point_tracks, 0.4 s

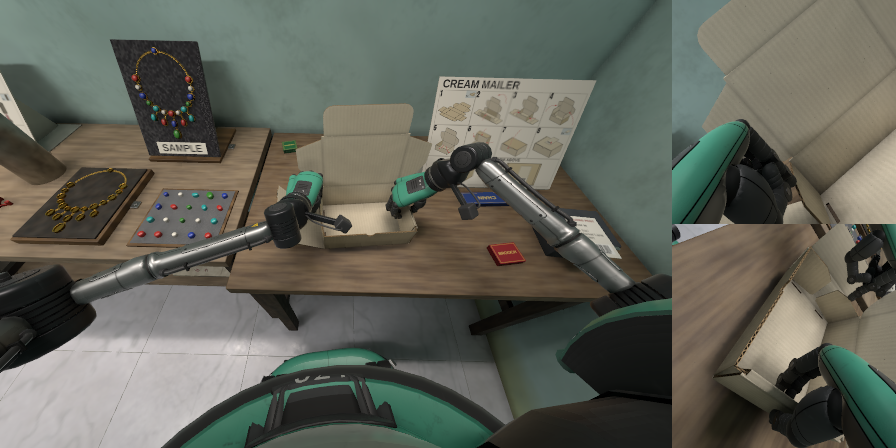R 186 -31 612, 17 37 91, -98 9 15, 11, tips 14 34 124, 23 60 125, 6 60 125, -10 43 56, -22 41 51. L -47 -73 591, 7 13 99, -14 98 -12, 0, tips 21 -44 80, 18 -46 124, 6 -44 74, -10 -40 66, -22 -39 60. Base. Head -7 49. Camera 525, 1 -58 -82
0: (409.0, 189.3, 0.502)
1: (409.1, 211.0, 0.610)
2: (397.4, 212.1, 0.614)
3: (0.014, 0.034, 0.124)
4: (0.023, 0.060, 0.125)
5: (0.006, 0.060, 0.125)
6: (-0.010, 0.043, 0.056)
7: (-0.022, 0.041, 0.051)
10: (308.7, 181.1, 0.473)
11: (316.7, 199.1, 0.590)
12: (317.8, 191.8, 0.593)
13: (0.021, -0.044, 0.080)
14: (0.018, -0.046, 0.124)
15: (0.006, -0.044, 0.074)
16: (-0.010, -0.040, 0.066)
17: (-0.022, -0.039, 0.060)
base: (0.000, 0.000, 0.000)
head: (-0.117, 0.850)

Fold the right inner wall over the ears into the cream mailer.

0: (408.9, 189.3, 0.503)
1: (406.9, 211.2, 0.611)
2: (399.4, 211.9, 0.614)
3: (0.014, 0.040, 0.123)
4: (0.023, 0.058, 0.124)
5: (0.006, 0.057, 0.124)
6: (-0.010, 0.042, 0.056)
7: (-0.021, 0.041, 0.051)
10: (309.0, 184.1, 0.476)
11: (317.0, 201.7, 0.593)
12: (318.1, 194.4, 0.595)
13: (0.022, -0.044, 0.081)
14: (0.018, -0.048, 0.125)
15: (0.006, -0.044, 0.075)
17: (-0.022, -0.039, 0.059)
head: (-0.118, 0.849)
